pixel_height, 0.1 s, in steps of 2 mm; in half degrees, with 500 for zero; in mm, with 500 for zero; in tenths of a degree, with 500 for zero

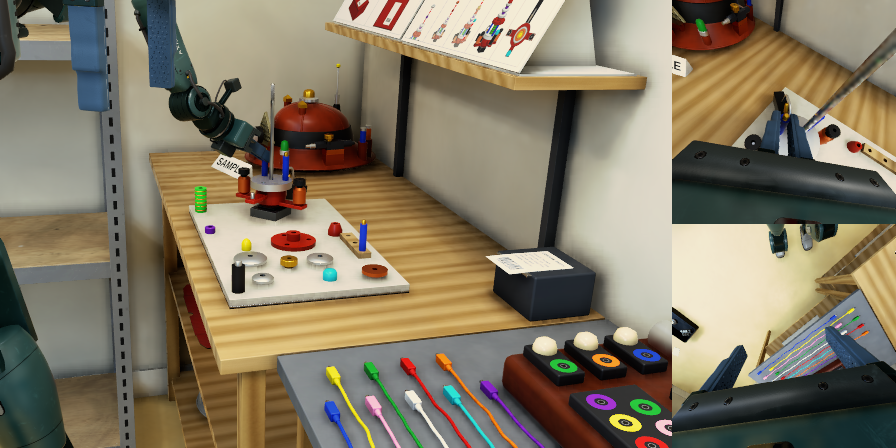R -159 97 614, 0 100 0, 20 0 98, 110. L -132 376 1528, 60 57 56, 68 0 -73, 11. Base. Camera 1273, 1 32 95, 100 -4 0

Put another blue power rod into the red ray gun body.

R130082588 L262154449500500500510 B500500500
